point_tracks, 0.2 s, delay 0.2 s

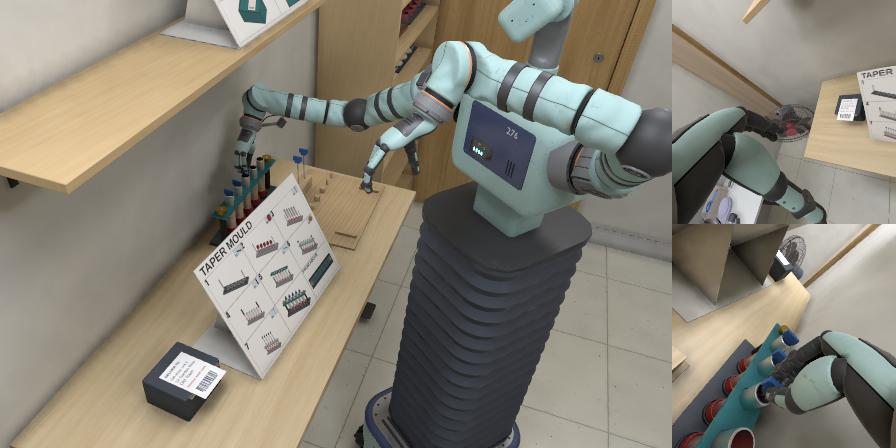R -260 -156 1651, -9 80 59, -39 52 -76, 2, tips 13 30 104, 20 44 105, 6 45 105. L 92 -78 952, -4 79 61, 86 -28 43, 81, tips 13 10 103, 18 -89 104, 3 -90 105. Base. Camera 1067, 5 -79 -61
0: (243.8, 130.7, 1.581)
1: (246.1, 166.7, 1.660)
2: (242.2, 170.1, 1.643)
3: (0.013, 0.030, 0.104)
4: (0.020, 0.044, 0.105)
5: (0.006, 0.045, 0.105)
10: (398.7, 109.4, 0.879)
11: (415.0, 168.3, 0.974)
12: (365.1, 183.4, 0.931)
13: (0.013, 0.010, 0.103)
14: (0.018, -0.089, 0.104)
15: (0.003, -0.090, 0.105)
base: (0.000, 0.000, 0.000)

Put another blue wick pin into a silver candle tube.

0: (244.2, 134.6, 1.588)
1: (246.2, 170.3, 1.666)
2: (242.6, 173.4, 1.651)
3: (0.014, 0.040, 0.100)
4: (0.018, 0.038, 0.103)
5: (0.005, 0.040, 0.103)
10: (398.8, 109.3, 0.879)
11: (415.0, 168.3, 0.974)
12: (365.2, 183.3, 0.931)
